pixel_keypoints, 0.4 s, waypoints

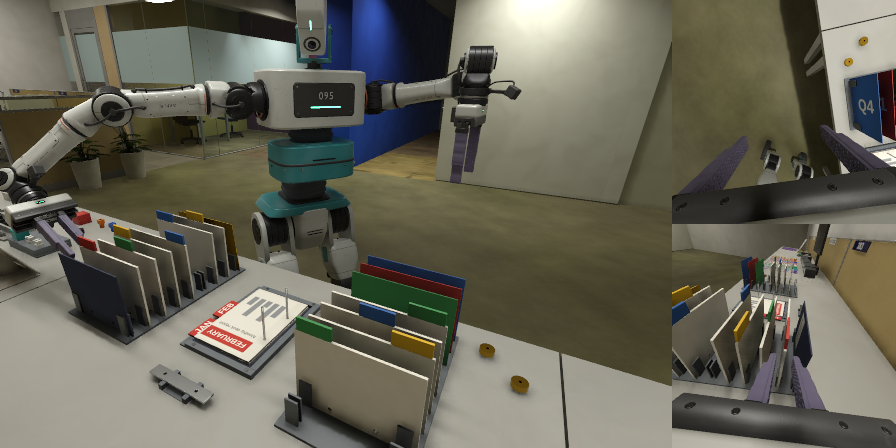R -604 63 822, 74 65 -18, -48 32 -82, 27. L 323 -131 894, -1 93 38, -53 31 -79, 128. Base. Camera 512, 1 -93 -38

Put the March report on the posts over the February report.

R223513504264557504243570504 L632349500 B500500500
